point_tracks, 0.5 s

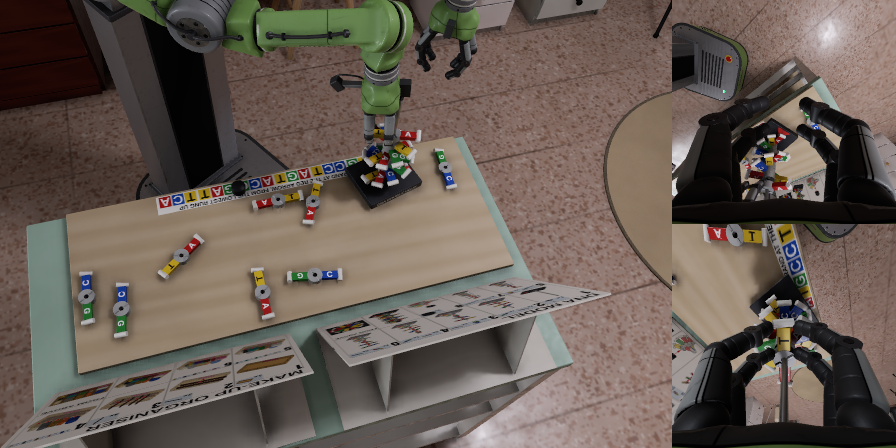R 85 -181 1133, 4 52 85, 9 -85 52, 20, tips 18 -18 146, 18 18 146, -18 18 147, -18 -19 147. L 219 -333 1209, -8 53 84, 92 36 -14, 32, tips 18 24 146, 18 -24 146, -18 -24 147, -18 24 147. Base. Camera 1063, 6 -49 -87
0: (380.1, 85.6, 1.031)
1: (378.2, 138.0, 1.123)
2: (379.3, 122.2, 1.143)
3: (0.018, -0.018, 0.146)
4: (0.018, 0.018, 0.146)
5: (-0.018, 0.018, 0.147)
6: (-0.018, -0.019, 0.147)
10: (454.6, 14.9, 1.108)
11: (451.9, 67.0, 1.205)
12: (428.2, 58.9, 1.213)
13: (0.018, 0.024, 0.146)
14: (0.018, -0.024, 0.146)
15: (-0.018, -0.024, 0.147)
16: (-0.018, 0.024, 0.147)
base: (0.000, 0.000, 0.000)

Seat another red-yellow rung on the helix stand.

0: (379.8, 85.6, 1.031)
1: (377.9, 140.0, 1.120)
2: (379.3, 120.3, 1.146)
3: (0.018, -0.023, 0.146)
4: (0.018, 0.023, 0.146)
5: (-0.018, 0.024, 0.147)
6: (-0.018, -0.023, 0.147)
10: (454.5, 14.9, 1.108)
11: (451.8, 66.9, 1.205)
12: (428.1, 58.9, 1.213)
15: (-0.018, -0.024, 0.146)
